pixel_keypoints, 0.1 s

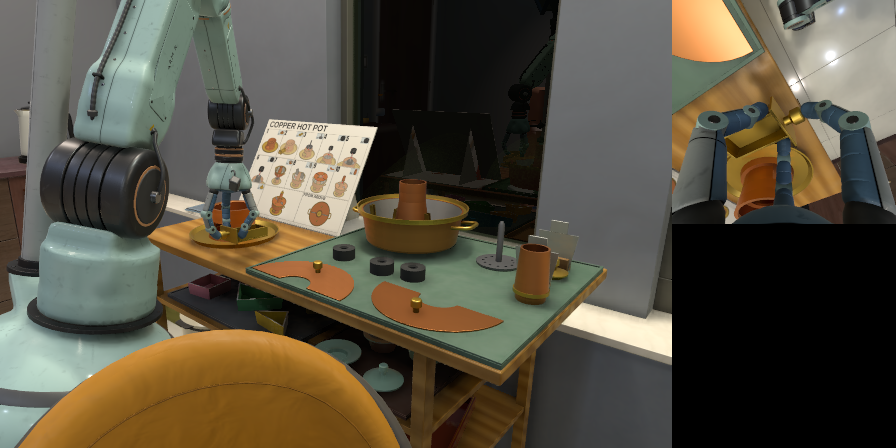R -231 15 1091, -5 98 21, -98 -9 18, 45, tips 0 -29 146, 26 15 146, -28 16 146. Base. Camera 389, -1 -96 -28

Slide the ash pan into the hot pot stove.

R385432512396515517373513506t500511496i494497499m513489494 B500500500
